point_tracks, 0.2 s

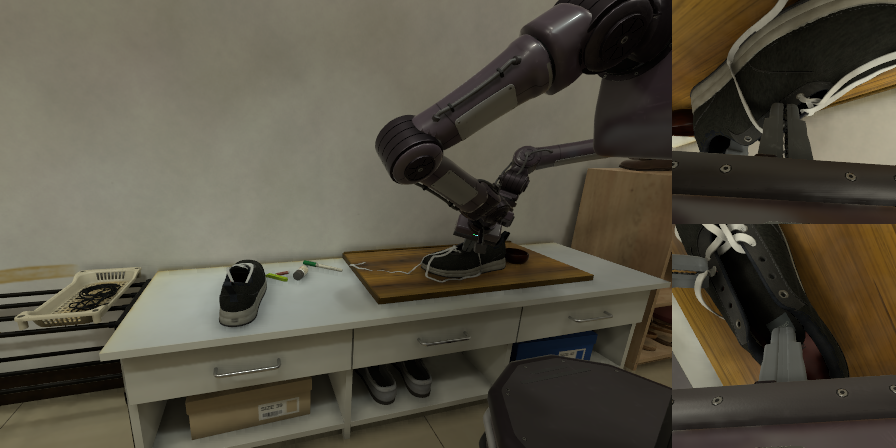R 470 61 1020, -37 91 19, 13 -16 98, 0. L 394 68 956, 8 54 84, -92 -28 27, 2. Base. Camera 808, 2 -97 -25
0: (499.7, 207.4, 0.996)
1: (483.2, 242.7, 1.010)
2: (481.2, 241.3, 1.029)
10: (478.7, 224.2, 0.855)
11: (462.8, 244.6, 0.959)
12: (470.3, 246.8, 0.953)
base: (0.000, 0.000, 0.000)

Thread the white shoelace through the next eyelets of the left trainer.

0: (499.7, 207.5, 0.996)
1: (483.4, 242.8, 1.008)
2: (481.0, 241.3, 1.031)
10: (478.3, 223.9, 0.855)
11: (462.4, 244.3, 0.959)
12: (470.4, 246.7, 0.953)
